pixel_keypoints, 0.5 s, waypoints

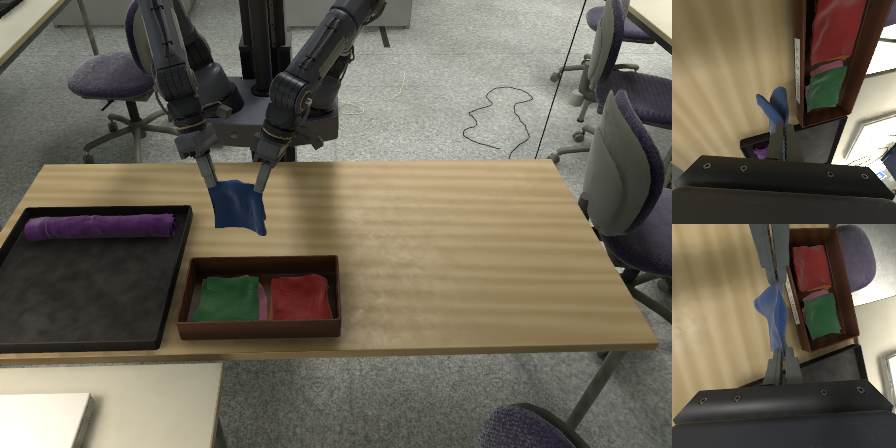R -283 -98 1192, 24 90 37, -14 41 -90, 5. L -171 -85 1180, -34 83 43, -14 41 -90, 3. Base. Camera 927, 1 -74 -67

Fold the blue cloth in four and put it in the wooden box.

R351365488372437491370443484 L435365507421442501422439496 B500500500
